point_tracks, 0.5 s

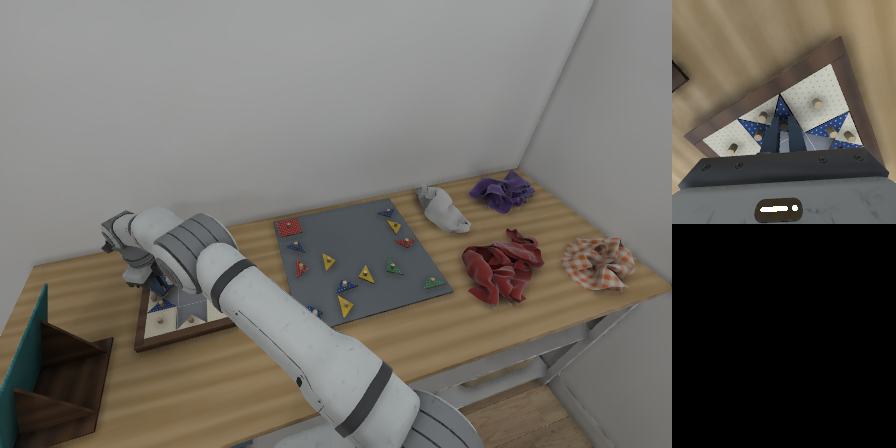R -483 175 884, 0 73 69, 15 -68 72, 11. Base. Camera 1577, 0 -73 -68
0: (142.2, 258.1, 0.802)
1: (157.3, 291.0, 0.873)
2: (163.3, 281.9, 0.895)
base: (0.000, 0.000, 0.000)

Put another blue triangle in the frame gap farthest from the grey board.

0: (142.4, 259.3, 0.806)
1: (158.5, 290.4, 0.881)
2: (162.4, 284.4, 0.895)
